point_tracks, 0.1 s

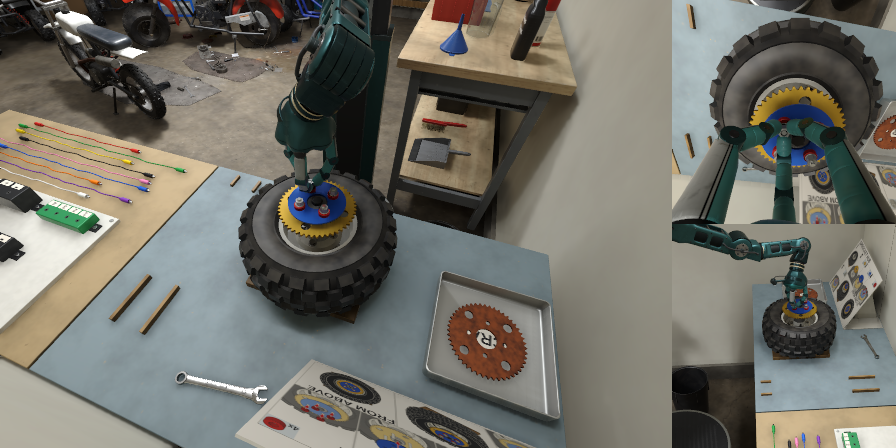R -50 -83 580, -1 64 77, 75 52 -41, 8, tips 0 -12 152, 11 6 153, -11 6 152. Base. Camera 615, 1 -64 -77
0: (304.6, 122.7, 0.487)
1: (303.3, 175.7, 0.586)
2: (314.0, 182.6, 0.574)
3: (0.000, -0.012, 0.152)
4: (0.011, 0.006, 0.153)
5: (-0.011, 0.006, 0.152)
base: (0.000, 0.000, 0.000)

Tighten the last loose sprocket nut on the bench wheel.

0: (305.0, 123.0, 0.487)
1: (302.9, 176.2, 0.585)
2: (315.1, 182.8, 0.574)
3: (0.000, -0.013, 0.152)
4: (0.012, 0.006, 0.152)
5: (-0.012, 0.007, 0.152)
